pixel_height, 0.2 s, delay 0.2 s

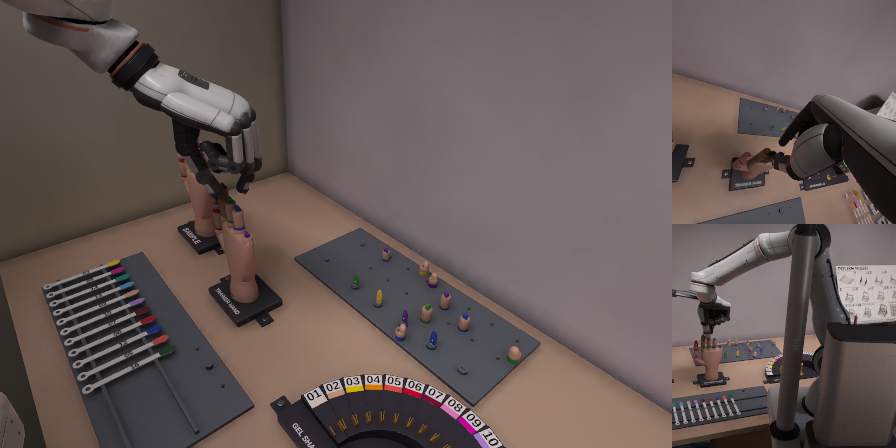R -161 316 606, 6 100 1, 98 -6 19, 6, tips 22 47 177, 22 88 178, 9 62 106, -14 57 94, -30 55 85. Base. Camera 548, 1 54 84, 100 -2 0

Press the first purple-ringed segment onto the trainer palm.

R256180240500500500494t501511497i501489497m500500497r500500497l500501498 B500500500
